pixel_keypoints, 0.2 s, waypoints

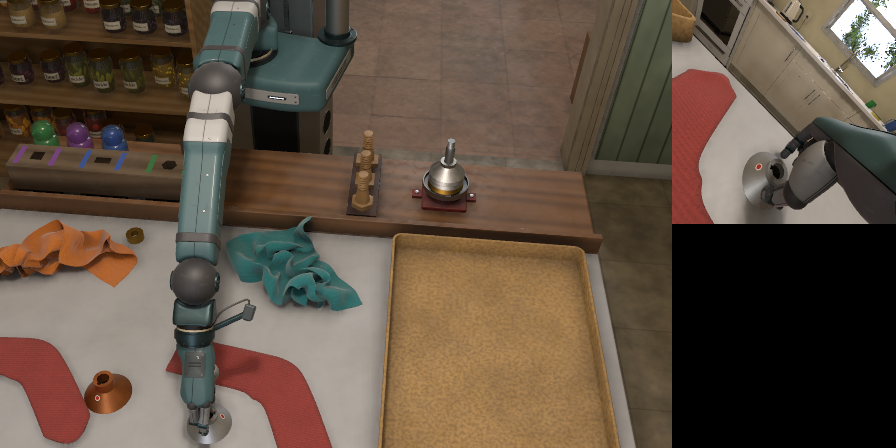R -218 320 1285, -1 72 70, -4 69 -72, 29, tips 15 16 125, 15 77 126, 7 43 74. Base. Camera 1163, 0 -72 -70

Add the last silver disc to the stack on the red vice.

R351715504377760501365801499t500500500i500501500m500500500 B500500500
